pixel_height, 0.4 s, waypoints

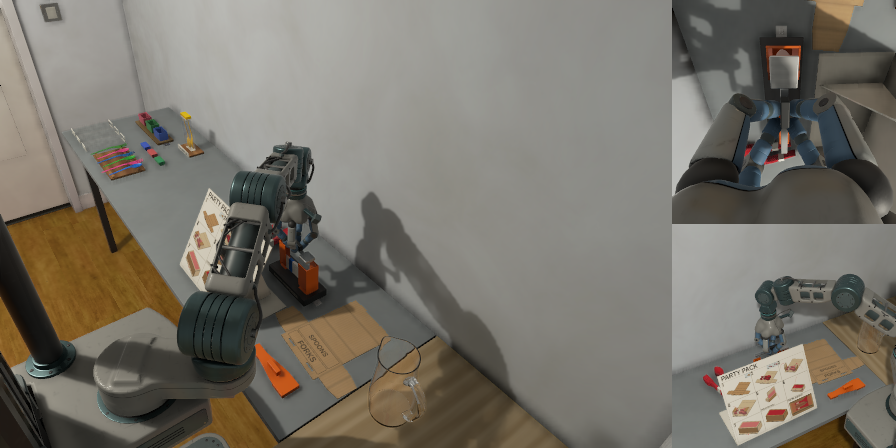R -83 865 1059, -1 100 -5, -99 0 13, 14, tips 0 -16 157, 18 0 157, 0 17 156, -16 0 157. Base. Camera 1012, 2 60 80, 100 -4 0

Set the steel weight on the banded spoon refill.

R295248130500500500486t500513493i477502486m497482490r516502491
